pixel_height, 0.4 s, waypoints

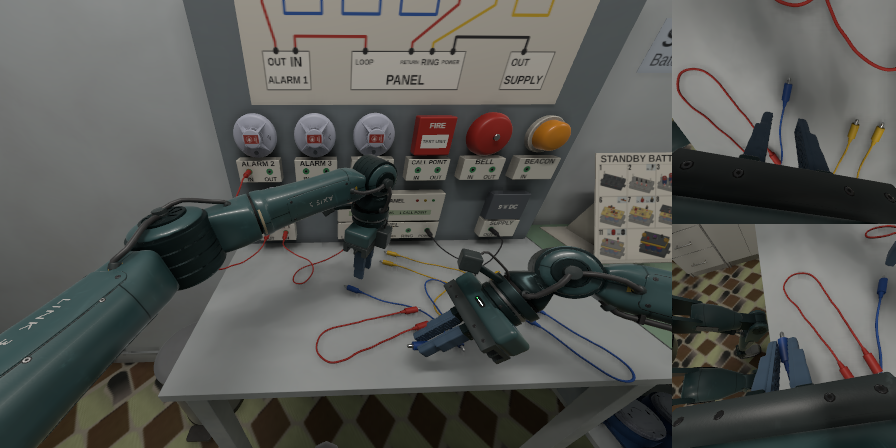R 142 353 218, -71 70 -2, -3 1 100, 11. L 58 344 383, -3 100 0, 50 1 86, 28. Base. Head -2 31. Camera 428, 0 52 85, 100 0 0

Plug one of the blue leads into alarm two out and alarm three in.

R424341075500500500489 L364267082499496497500 B500500500
